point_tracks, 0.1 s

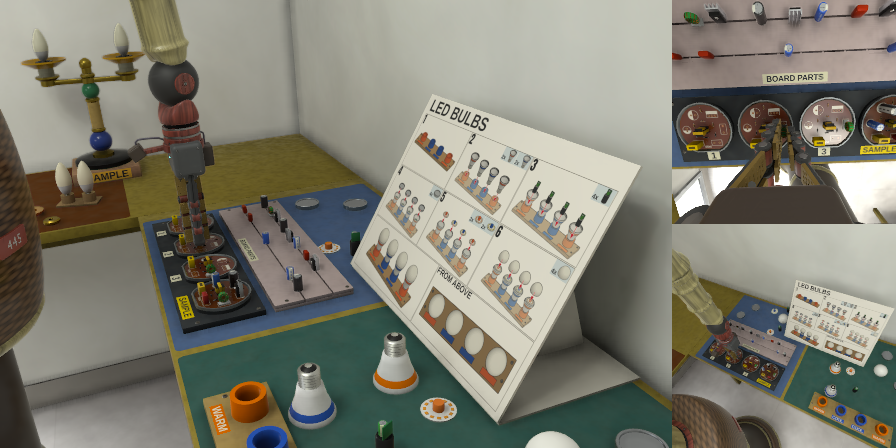R -255 17 1163, 6 92 39, 36 34 -87, 7. Base. Camera 1286, -6 -92 -39
0: (186.7, 169.9, 1.117)
1: (195.2, 229.4, 1.175)
2: (197.7, 234.7, 1.151)
base: (0.000, 0.000, 0.000)

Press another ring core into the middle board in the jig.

0: (187.5, 172.4, 1.119)
1: (196.2, 232.3, 1.175)
2: (198.1, 236.3, 1.157)
